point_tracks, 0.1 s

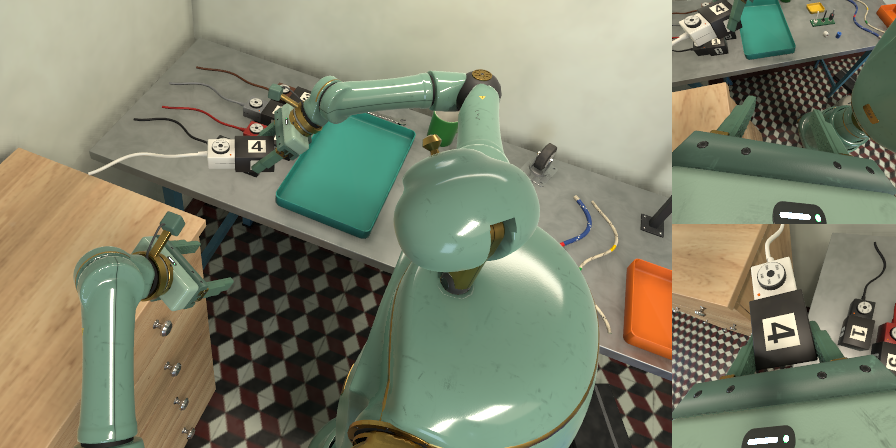R -165 -148 1210, -77 45 45, -11 -79 60, 65. L -207 67 926, 41 -3 91, 68 68 -28, 76. Camera 1092, 12 -61 -78
0: (298.9, 123.0, 1.155)
1: (257.7, 168.0, 1.184)
2: (256.4, 139.1, 1.235)
10: (155.7, 273.0, 0.817)
11: (225.8, 285.5, 0.913)
12: (189.1, 244.2, 0.940)

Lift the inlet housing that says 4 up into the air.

0: (299.2, 130.3, 1.120)
1: (259.9, 179.0, 1.145)
2: (253.0, 152.5, 1.187)
10: (149.1, 251.1, 0.839)
11: (218.7, 270.7, 0.931)
12: (185.7, 230.2, 0.963)
